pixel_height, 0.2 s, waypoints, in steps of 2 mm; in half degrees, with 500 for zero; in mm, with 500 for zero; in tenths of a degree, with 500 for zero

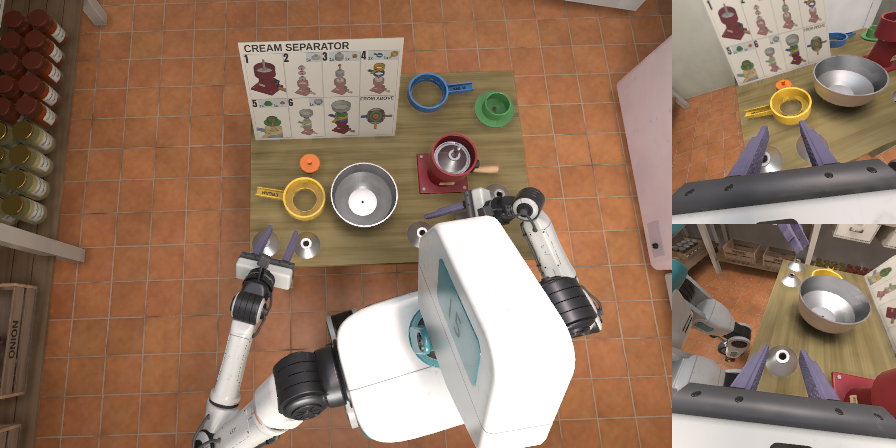R 250 1169 260, -71 71 -6, -9 0 100, 56. L -143 1142 240, 18 63 75, 97 -1 -22, 56. Base. Camera 1979, 0 97 23, 100 0 0

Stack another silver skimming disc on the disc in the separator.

R431228405500500500500 L266242409499489501500 B500500500
